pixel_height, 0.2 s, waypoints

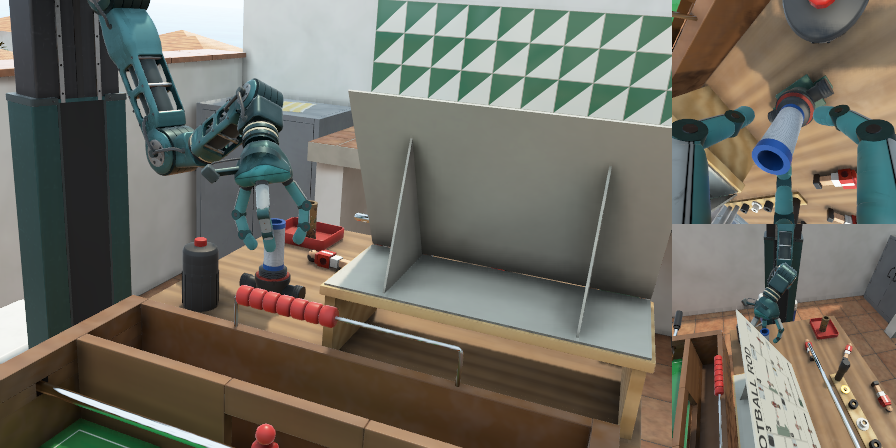R -80 371 1052, 19 96 -22, 5 22 98, 72, tips 0 -44 152, 38 22 152, -38 22 152. Camera 480, 2 31 95, 100 -6 0

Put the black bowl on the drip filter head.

R273223135500500500501t500500500i500500500m500500500
